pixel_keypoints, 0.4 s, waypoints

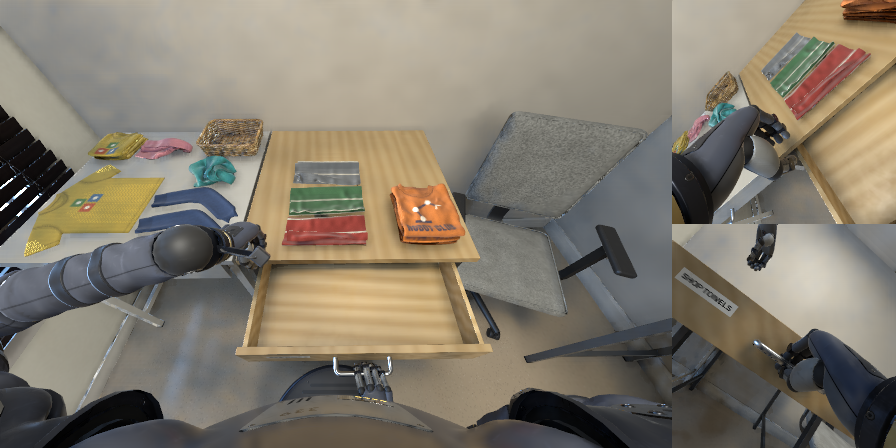R 61 376 601, -13 -29 95, -12 -95 -30, 0, tips 15 49 121, 22 54 125, 4 49 122, -11 48 120, -24 56 108. L -188 77 553, 0 62 79, -15 78 -61, 29, tips 15 -25 124, 21 -69 125, 4 -69 126, -12 -69 122, -27 -71 109. Base. Head 0 52. Camera 1406, 0 -61 -79

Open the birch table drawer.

R537805483523729485522720484t505526485i497480490m501498499r500500500l497501500 L404501501417558504423536497t500500500i500500500m500500500r500500500l500500500 B500500500 E500500
